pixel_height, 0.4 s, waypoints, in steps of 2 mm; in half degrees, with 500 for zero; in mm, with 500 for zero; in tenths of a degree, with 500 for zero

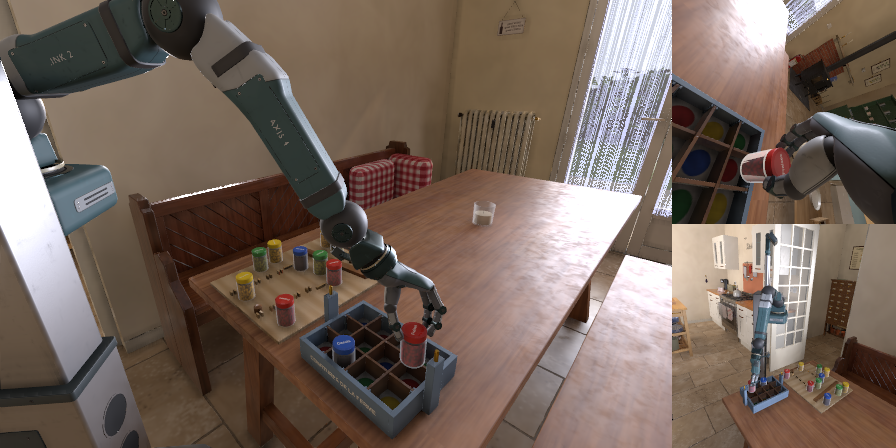R 130 412 487, 8 95 -29, 96 0 28, 39, tips 15 19 125, 24 73 126, 6 74 125. Base. Camera 1303, -1 39 92, 100 2 0

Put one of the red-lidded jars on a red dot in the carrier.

R411350421500500500485t501514498i499493499m500493498 B500500500
